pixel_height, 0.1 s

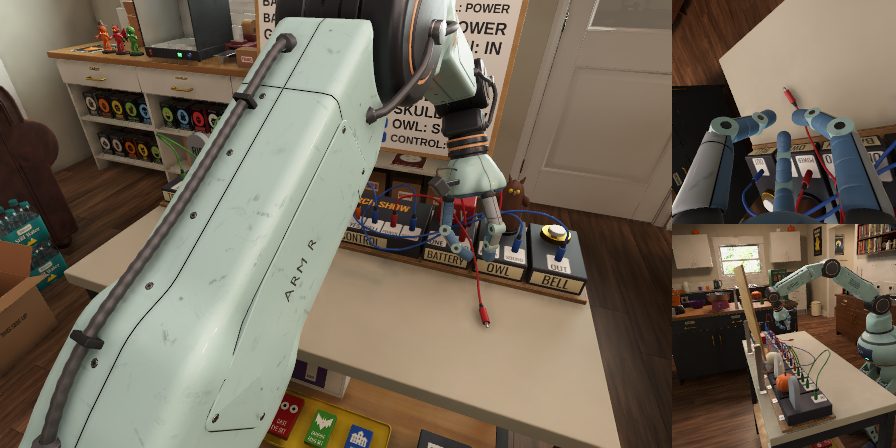R 228 379 480, 16 87 -47, -20 49 85, 22, tips 0 -19 146, 17 10 147, -17 10 147. Base. Camera 491, 0 56 83, 100 0 0

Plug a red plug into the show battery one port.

R477265082486488499500t500499500i500501500m499501500 B500500500
